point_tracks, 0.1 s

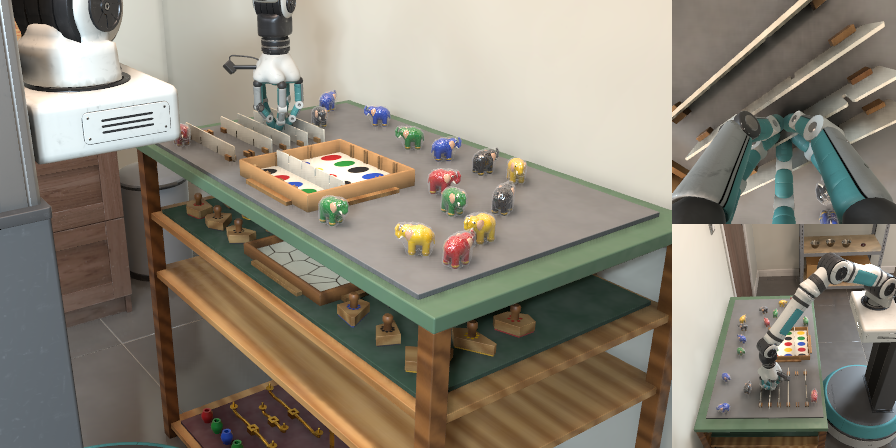R -124 -219 1798, 0 92 39, 82 -22 53, 13, tips 0 -13 147, 11 -4 148, 9 13 147, -9 13 147, -12 -4 148. Base. Camera 522, 0 -92 -38
0: (275.3, 64.9, 1.752)
1: (270.3, 121.9, 1.789)
2: (283.5, 119.4, 1.807)
3: (0.000, -0.013, 0.147)
4: (0.011, -0.004, 0.148)
5: (0.009, 0.013, 0.147)
6: (-0.009, 0.013, 0.147)
7: (-0.012, -0.004, 0.148)
base: (0.000, 0.000, 0.000)

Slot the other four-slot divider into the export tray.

0: (275.3, 65.2, 1.752)
1: (272.9, 121.7, 1.793)
2: (280.9, 120.2, 1.803)
3: (0.000, -0.007, 0.146)
4: (0.004, -0.001, 0.148)
5: (0.009, 0.013, 0.146)
6: (-0.009, 0.013, 0.146)
7: (-0.004, -0.001, 0.148)
